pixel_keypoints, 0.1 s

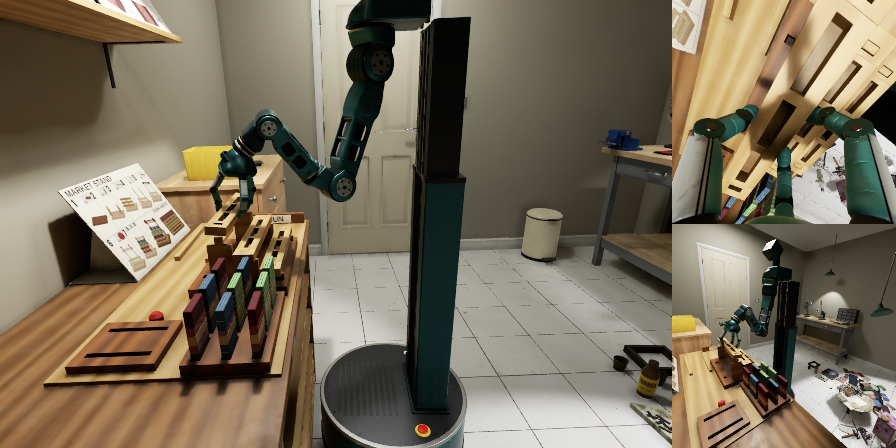R -271 -42 1018, -13 94 32, 99 11 7, 60, tips 0 -43 157, 31 18 153, -31 18 153. Base. Camera 472, -3 -95 -32

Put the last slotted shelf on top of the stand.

R403413502388476502413480501t500518497i489494497m511494497 B500500500
